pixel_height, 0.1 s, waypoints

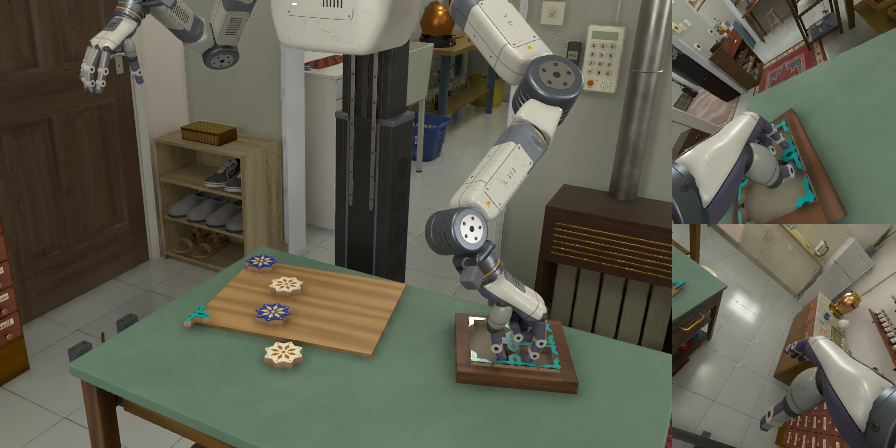R -468 303 1499, 0 100 0, -54 0 -84, 96, tips 15 -12 123, 21 106 124, 4 106 125, -13 107 122, -28 104 102. L 282 598 907, 0 100 -2, -99 0 12, 12, tips 15 -28 124, 15 -67 126, 6 -43 74, -10 -40 66, -21 -39 59. Base. Camera 631, 0 39 92, 100 -1 0

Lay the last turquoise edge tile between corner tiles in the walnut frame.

R118082329 L514344052500500500518t501513500i500488499m500500500r500500499l500500500 B500500499
